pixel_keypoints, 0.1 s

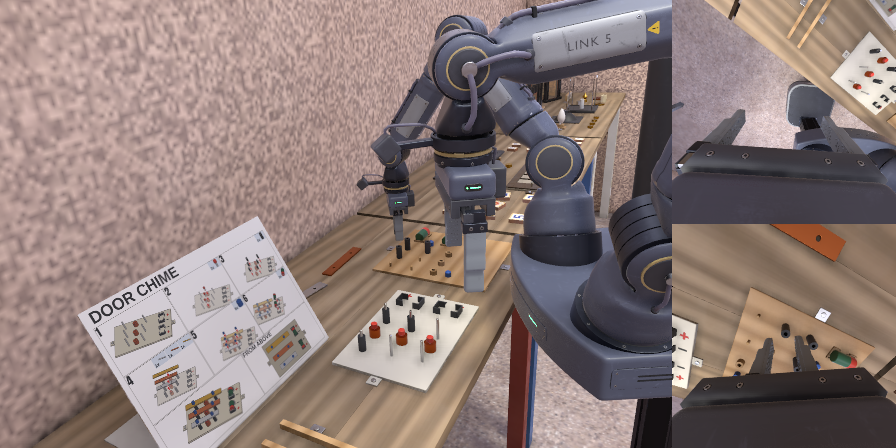R 167 24 1428, 9 92 37, 1 -37 93, 30. L 152 39 641, 9 92 38, 2 -38 92, 110. Base. Camera 651, -9 -92 -38

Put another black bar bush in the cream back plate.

R559453503562521503560510503 L625404500615515500637586500
